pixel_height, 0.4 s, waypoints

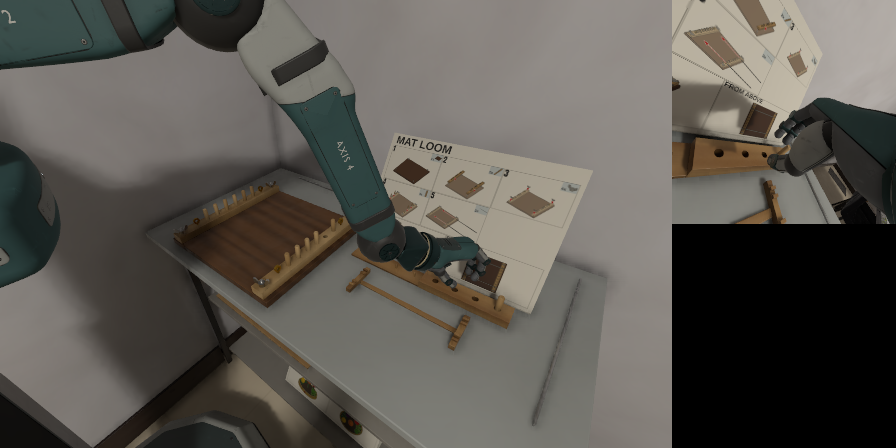R 233 442 438, 36 93 9, 90 -37 22, 26, tips 15 26 124, 24 68 125, 6 68 125. Base. Camera 526, -2 57 82, 100 4 0

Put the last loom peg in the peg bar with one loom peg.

R504286083494506528501t500501500m500499500 B500500500
